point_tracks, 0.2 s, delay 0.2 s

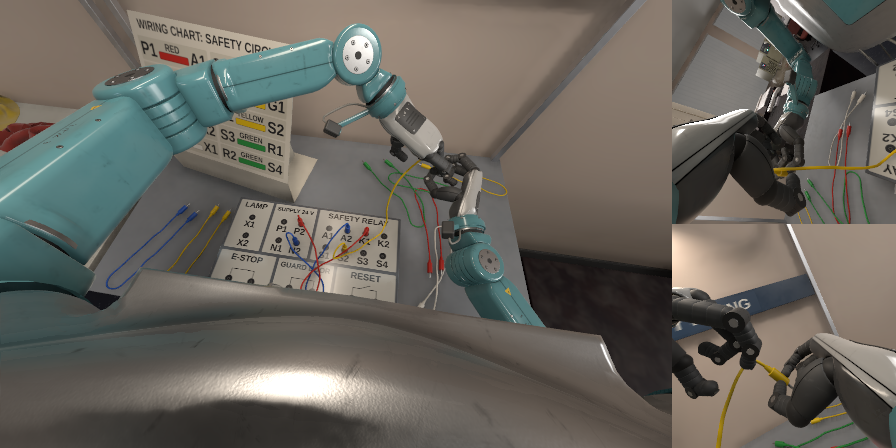R 212 -126 486, -51 -64 58, 74 -67 -8, 1, tips 19 35 106, 20 57 107, 7 45 63. L 163 -113 441, 37 29 88, -71 -52 47, 32, tips 16 -14 109, 16 -79 109, 6 -44 74. Base. Camera 1425, 0 -44 -90
0: (481.9, 196.2, 0.417)
1: (429.0, 168.2, 0.487)
2: (436.5, 161.5, 0.485)
3: (0.019, 0.035, 0.106)
4: (0.020, 0.057, 0.107)
5: (0.007, 0.045, 0.063)
10: (413.9, 124.4, 0.336)
11: (406.4, 160.5, 0.454)
12: (430.0, 171.1, 0.429)
13: (0.016, -0.014, 0.109)
14: (0.016, -0.079, 0.109)
15: (0.006, -0.044, 0.074)
base: (0.000, 0.000, 0.000)

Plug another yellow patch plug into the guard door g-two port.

0: (482.0, 196.3, 0.417)
1: (429.2, 168.1, 0.487)
2: (436.4, 161.7, 0.485)
3: (0.020, 0.043, 0.102)
4: (0.020, 0.049, 0.103)
10: (431.3, 99.4, 0.334)
11: (429.0, 142.4, 0.446)
12: (451.0, 154.2, 0.416)
13: (0.015, -0.015, 0.109)
14: (0.015, -0.079, 0.109)
